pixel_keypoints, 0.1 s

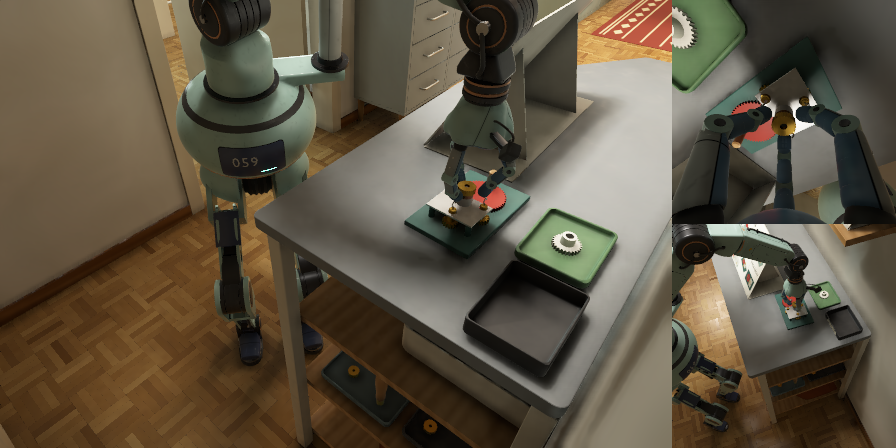R 205 -59 736, 3 76 65, -95 -18 25, 33, tips 0 -24 147, 21 12 147, -21 13 147. Base. Camera 510, -1 -76 -65

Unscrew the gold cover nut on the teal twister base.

R642338500647447497613436503t500500500i499500500m499500500 B500500500
